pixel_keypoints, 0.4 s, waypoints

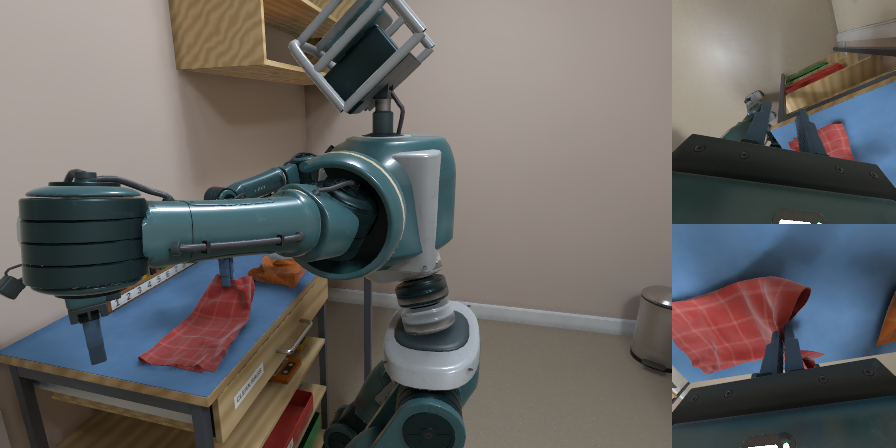R -275 144 1048, 2 97 24, 29 -24 93, 5. L -369 191 635, 2 96 28, -56 -22 80, 34. Base. Camera 1303, -2 -96 -27

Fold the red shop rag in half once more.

R375506442379578453382574447 L246576500
